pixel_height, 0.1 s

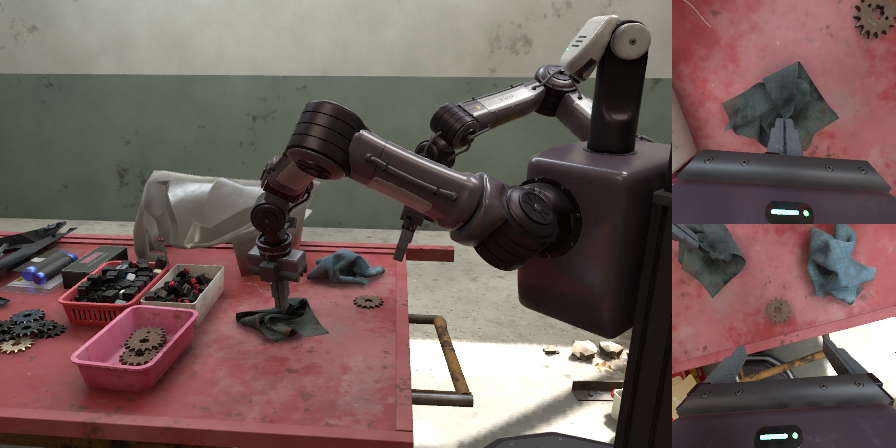R 148 445 1238, -27 96 8, 27 0 96, 110. L -111 532 1132, 6 98 17, 92 0 -38, 2. Camera 587, 0 30 95, 100 0 0

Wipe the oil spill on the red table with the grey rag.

R403245142 L280315031500500500498
